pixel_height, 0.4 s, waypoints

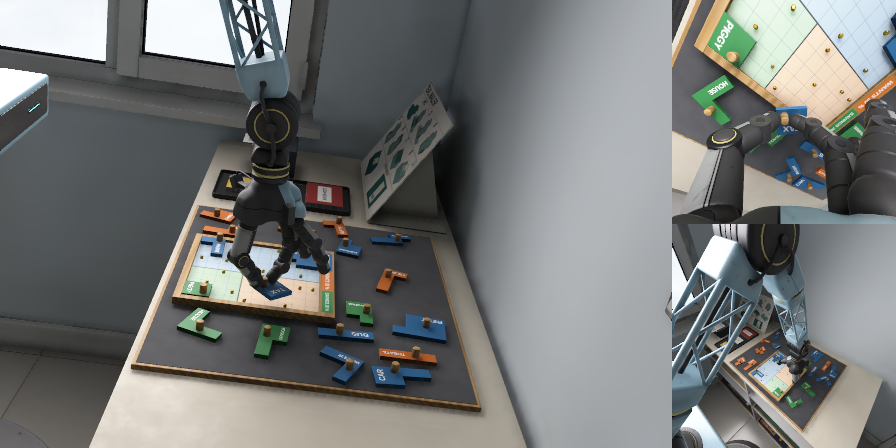R -28 617 1189, 6 100 3, 78 -7 62, 9, tips 0 -16 176, 30 110 169, 0 16 178, -30 106 171. Base. Camera 706, 6 39 92, 99 -15 0

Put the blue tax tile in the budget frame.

R295251090500428500491t500504498i500498501m500494497r500500500 B500500500
